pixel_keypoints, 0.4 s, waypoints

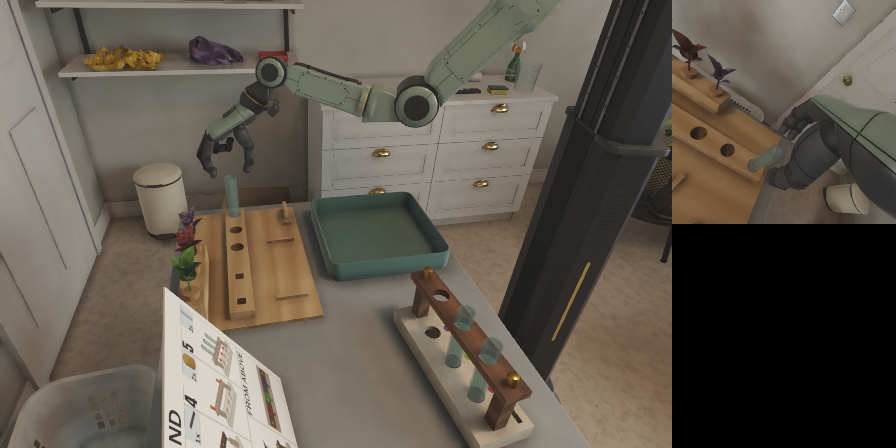R -271 -142 1086, -4 83 56, -97 10 -21, 64, tips 19 14 149, 31 97 150, 8 98 150, -13 48 80. Base. Camera 671, 3 -83 -56

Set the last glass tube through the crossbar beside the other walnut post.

R389360510408425509380427511t500506500i500494500m500494500r500500499 B500500500
